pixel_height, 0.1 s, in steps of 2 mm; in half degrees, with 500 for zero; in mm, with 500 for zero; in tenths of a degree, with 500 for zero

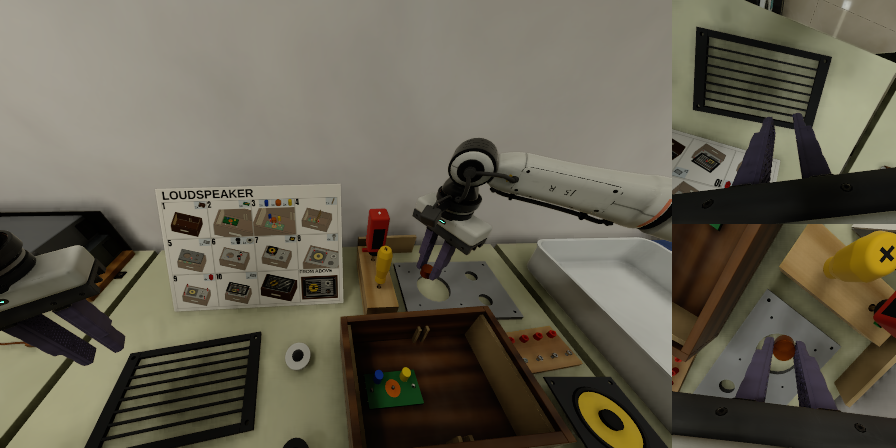R 213 406 333, 0 100 1, -51 -1 86, 26. L -350 353 141, 0 100 0, -86 0 -50, 24. Base. Camera 1305, 0 63 77, 100 0 0

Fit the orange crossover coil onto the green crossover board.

R427280459498508500490 L100346476 B500500500
